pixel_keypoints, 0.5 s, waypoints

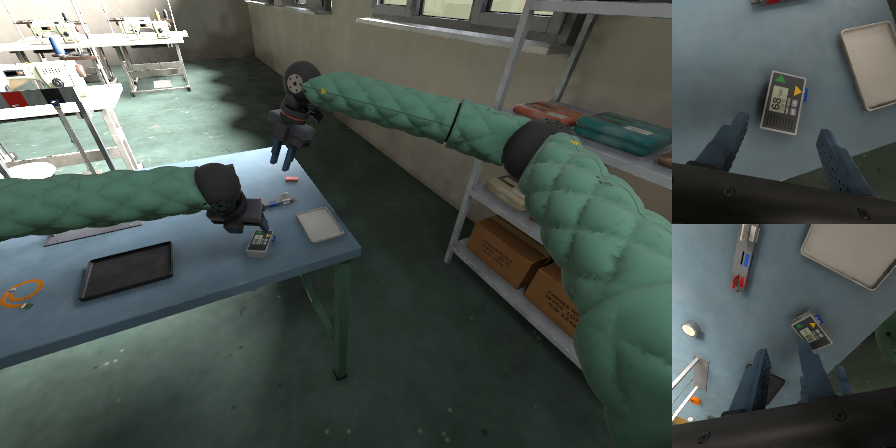R -147 -162 791, -35 76 55, 82 53 -21, 29. L -215 8 745, 3 37 93, 100 4 -5, 69. Camera 576, 0 -79 -62

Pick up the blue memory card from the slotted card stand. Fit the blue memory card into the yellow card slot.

done
